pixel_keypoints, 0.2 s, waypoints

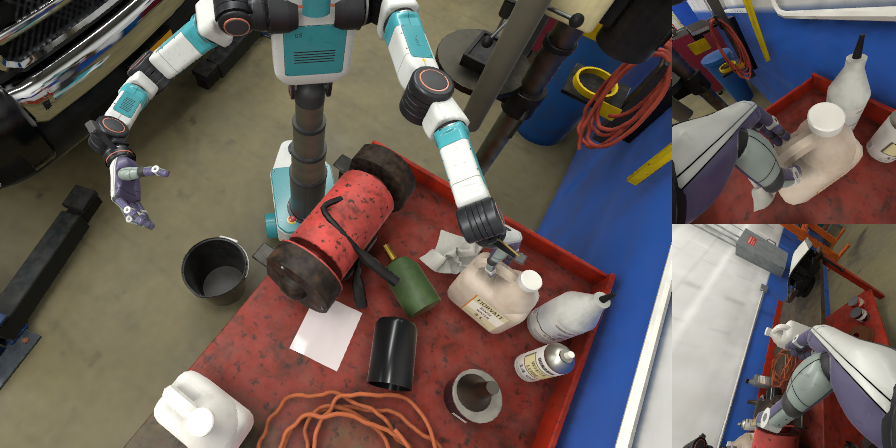R -391 -56 853, 92 28 -27, -33 93 -15, 93, tips 15 -10 122, 21 103 119, 4 105 123, -13 105 119, -28 101 98. L 371 92 909, 8 74 67, -75 48 -45, 39, tips 15 -18 122, 21 -72 123, 4 -73 123, -12 -72 120, -27 -76 107. Camera 1926, 7 -47 -88

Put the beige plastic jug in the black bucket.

R274438500328423500308496500 L673501503656566507667551499t500492500i500510500m500508500r500510500l500510500
